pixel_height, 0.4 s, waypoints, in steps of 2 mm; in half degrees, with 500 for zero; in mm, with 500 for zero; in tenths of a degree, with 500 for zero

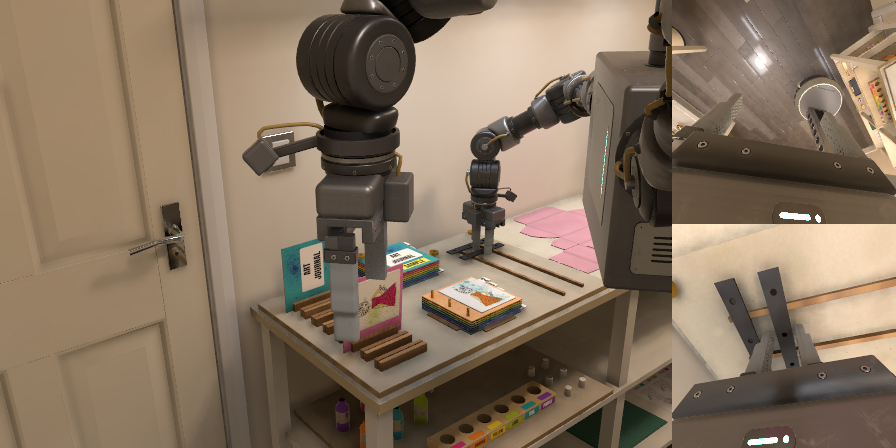R 364 706 1644, 0 100 0, 58 0 -81, 31. L 13 274 542, 0 100 0, 25 0 97, 110. Base. Camera 1521, -1 35 94, 100 4 0

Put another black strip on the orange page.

R481247408500499500469 L361294623 B499500500
